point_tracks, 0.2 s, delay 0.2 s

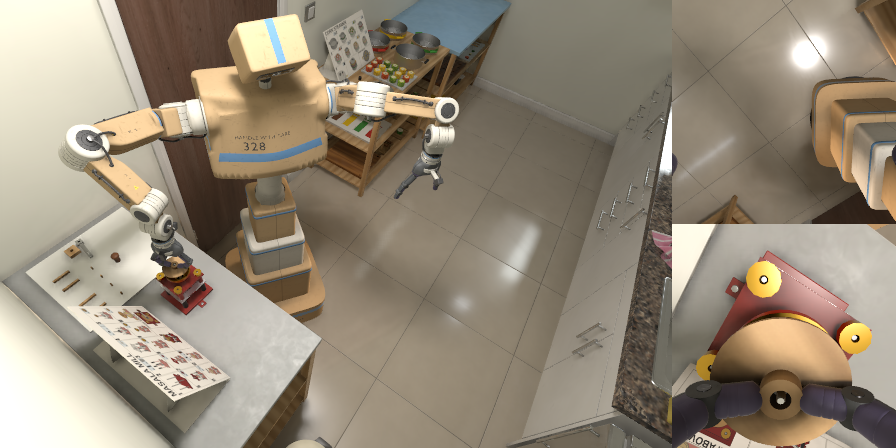R -526 140 1229, -11 60 79, 99 13 4, 18, tips 0 -19 130, 0 16 130. L 271 -111 1256, -10 60 79, -93 22 -28, 126, tips 0 75 146, 0 -74 147. Base. Camera 1305, 10 -60 -79
0: (165.6, 245.4, 1.134)
1: (168.9, 264.9, 1.228)
2: (180.6, 266.4, 1.229)
3: (0.000, -0.019, 0.130)
4: (0.000, 0.016, 0.130)
10: (426.5, 164.2, 1.161)
11: (396.5, 194.2, 1.235)
12: (434.5, 185.9, 1.277)
13: (0.000, 0.075, 0.146)
14: (0.000, -0.074, 0.147)
base: (0.000, 0.000, 0.000)

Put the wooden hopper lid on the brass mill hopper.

0: (166.6, 247.5, 1.142)
1: (172.1, 267.0, 1.236)
2: (179.2, 267.9, 1.237)
3: (0.000, -0.014, 0.128)
4: (0.000, 0.007, 0.127)
10: (426.4, 164.1, 1.161)
11: (396.5, 194.2, 1.236)
12: (434.5, 185.9, 1.277)
